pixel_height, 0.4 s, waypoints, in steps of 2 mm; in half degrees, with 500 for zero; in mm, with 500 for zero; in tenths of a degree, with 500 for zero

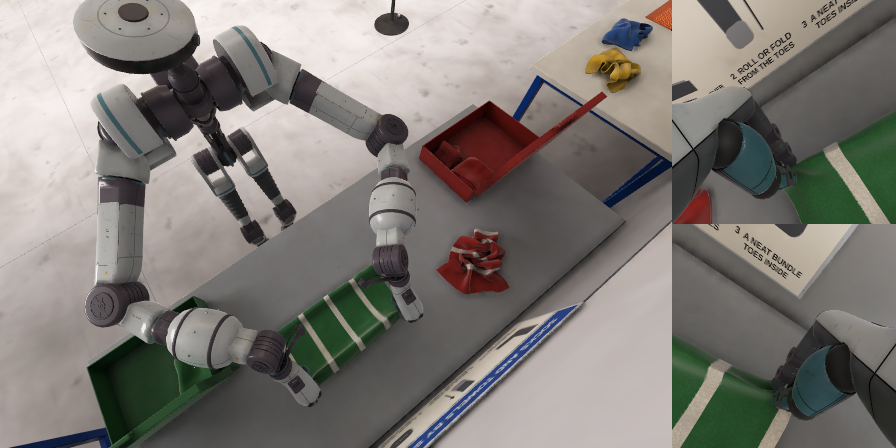R -155 1085 -29, 0 100 0, 58 0 -81, 0, tips 21 44 154, 30 62 155, 7 63 154. L 143 1085 186, 0 100 1, -59 0 81, 0, tips 21 -41 154, 30 -61 154, 7 -62 155. Base. Camera 1988, -6 90 42, 100 7 0

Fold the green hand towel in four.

R305377460t505535486i498477490m500491495 L398304461500500499500t504465486i499521490m500511494 B500500500
